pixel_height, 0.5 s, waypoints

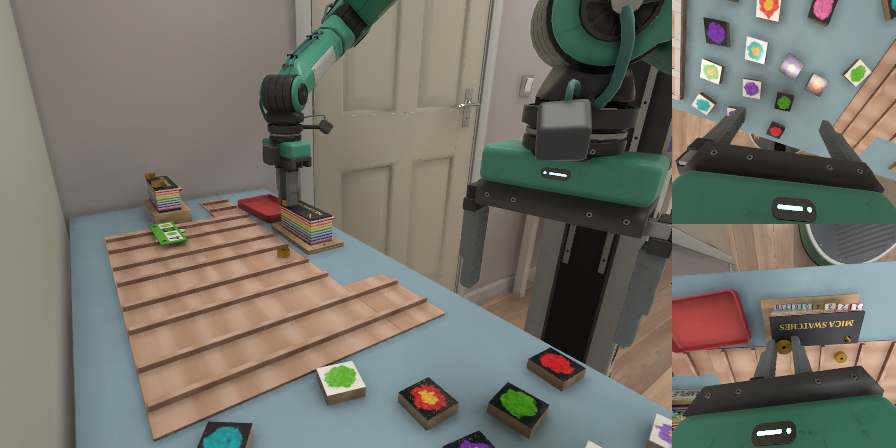R -101 233 788, -1 100 0, 64 0 -77, 22. L 169 167 283, 0 100 0, -71 0 70, 110. Base. Camera 304, 0 34 94, 100 0 0

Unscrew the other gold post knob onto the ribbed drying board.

R287197072501370500478 L539295138500500500500 B500500500
